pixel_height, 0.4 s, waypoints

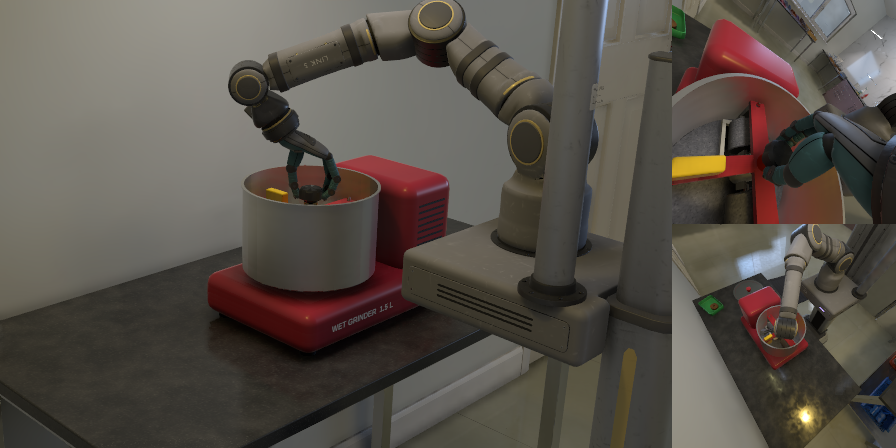R -24 501 1599, 0 100 0, 99 0 12, 32, tips 13 17 105, 20 61 106, 5 62 106. Base. Camera 731, 1 33 94, 100 -4 0

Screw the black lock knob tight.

R309191230500617500486t503521495i498488497m500488496 B500500500
